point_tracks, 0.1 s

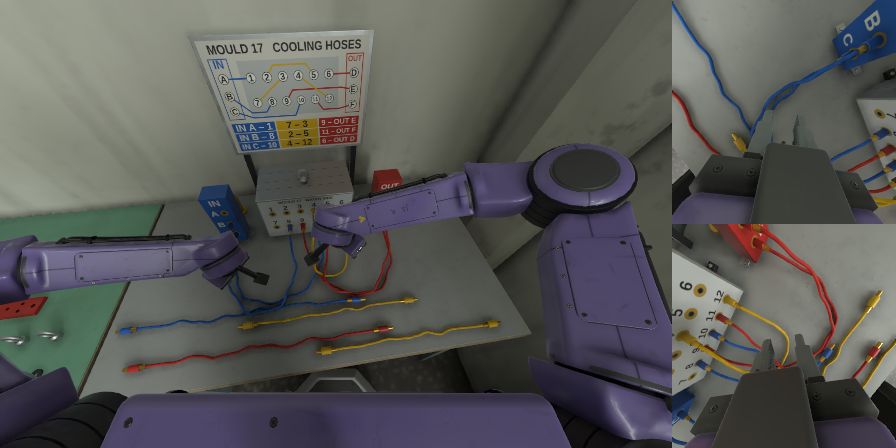R 40 60 620, 21 29 93, 74 58 -35, 31. L -284 134 609, -30 37 88, 50 -73 47, 31. Base. Head 0 52. Camera 1539, 0 -62 -79
0: (341.5, 234.0, 0.508)
1: (342.5, 239.1, 0.629)
2: (356.6, 250.5, 0.611)
10: (224.7, 262.9, 0.503)
11: (237.2, 264.5, 0.621)
12: (223.7, 280.2, 0.597)
base: (0.000, 0.000, 0.000)
head: (-0.001, 0.907)

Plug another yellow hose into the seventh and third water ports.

0: (363.4, 247.9, 0.517)
1: (365.7, 252.4, 0.635)
2: (377.5, 266.4, 0.611)
10: (235.1, 276.0, 0.507)
11: (240.3, 278.5, 0.619)
12: (230.1, 296.4, 0.591)
base: (0.000, 0.000, -0.001)
head: (0.002, 0.905)
